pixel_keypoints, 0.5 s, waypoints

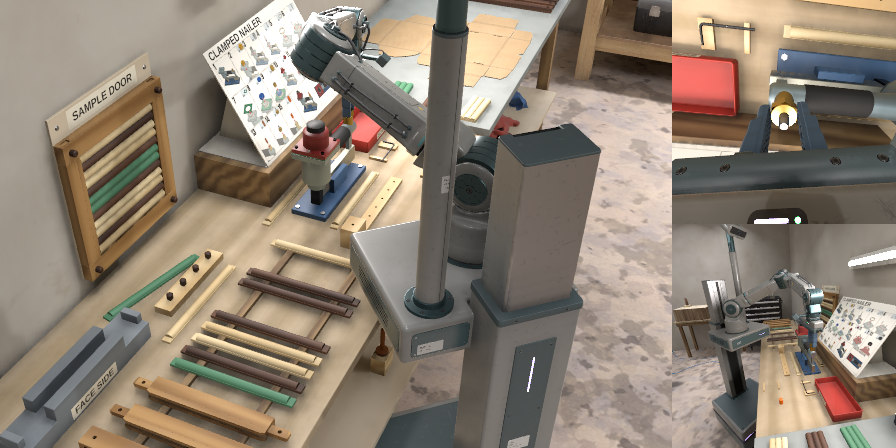R 30 -283 2075, 1 80 59, -23 58 -78, 27. Base. Camera 1179, -1 -81 -59

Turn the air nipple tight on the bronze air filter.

R511260500515318502508336497 B500500500
